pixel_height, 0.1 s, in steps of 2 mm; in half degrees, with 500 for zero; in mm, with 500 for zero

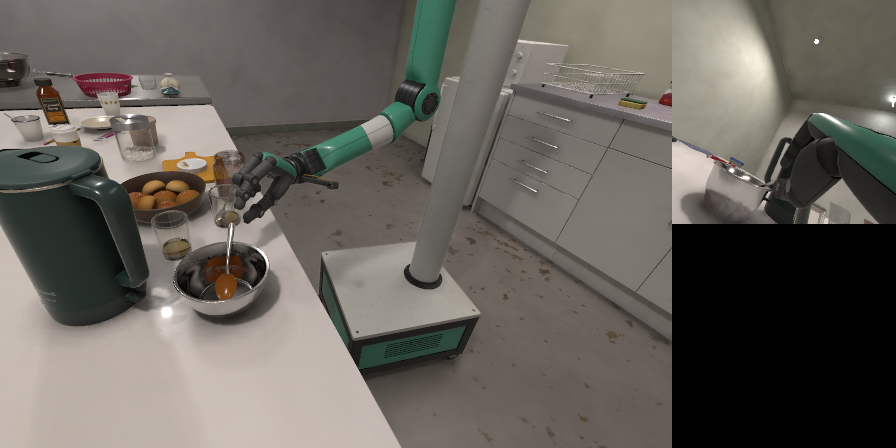R -149 327 536, -39 44 -81, -25 -89 -37, 9, tips 21 37 153, 23 79 155, 8 54 93. Camera 1185, 4 55 84, 100 -8 0

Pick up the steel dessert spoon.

R245207429500500500499t500500500i500500500m500500500
